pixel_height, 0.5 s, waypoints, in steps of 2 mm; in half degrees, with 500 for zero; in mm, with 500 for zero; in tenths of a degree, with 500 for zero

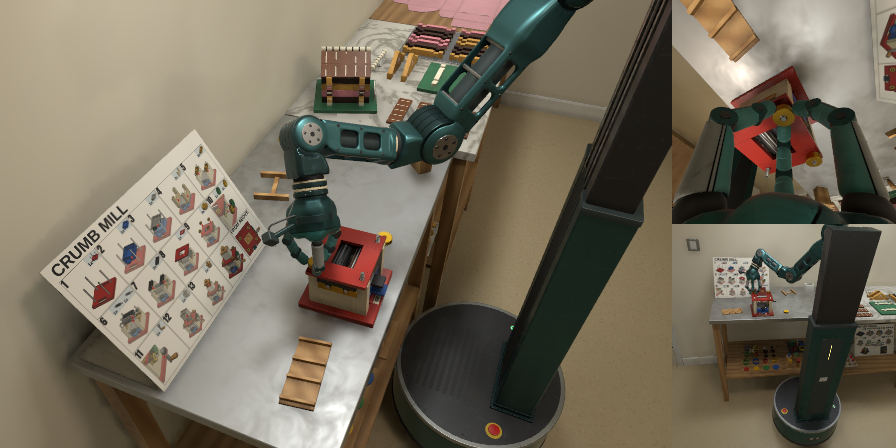R -42 707 641, 0 100 1, -20 0 98, 24, tips 0 -20 152, 18 10 152, -17 10 153. Base. Camera 1700, 0 69 72, 100 0 0

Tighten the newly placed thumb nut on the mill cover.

R314260497500612500482t500512495i486492493m513492492 B500500500
